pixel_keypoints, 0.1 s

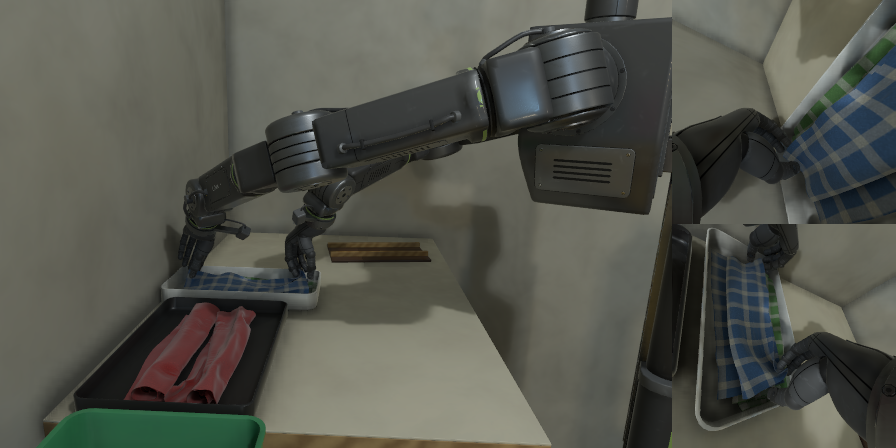R -65 97 977, 11 98 17, -68 -5 73, 26, tips 12 20 104, 18 59 105, 3 59 105, -11 59 102, -23 61 92. L -285 92 985, -37 91 18, 12 24 -96, 22, tips 13 -23 105, 17 -57 105, 3 -57 105, -11 -57 102, -23 -59 92. Base. Camera 373, 2 -97 -24

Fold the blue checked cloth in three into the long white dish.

R460480508475569505460565510t500500500i500501500m500501500r500501500l500501500 L379481509358567505363556513t500504500i500497500m500496500r500496500l500496500 B500500500
